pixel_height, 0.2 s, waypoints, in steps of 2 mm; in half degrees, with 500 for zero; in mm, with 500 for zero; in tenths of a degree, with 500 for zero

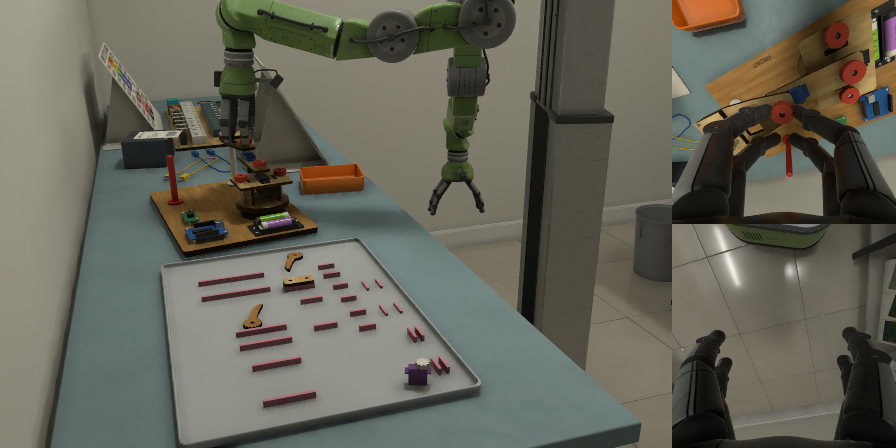R 339 716 1962, 0 100 0, -100 0 -6, 126, tips 18 -74 147, 18 74 147, -18 74 147, -18 -74 147. L -216 341 1405, -9 100 1, -8 0 -100, 19, tips 19 15 147, 18 -20 147, -18 -11 145, -18 13 145. Base. Camera 1314, -1 36 93, 100 3 0

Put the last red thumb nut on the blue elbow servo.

R455207299t500500500i500500500m500500500r500500500 L239136486501560500485t500492497i500514496m500506498r500494498 B500500500
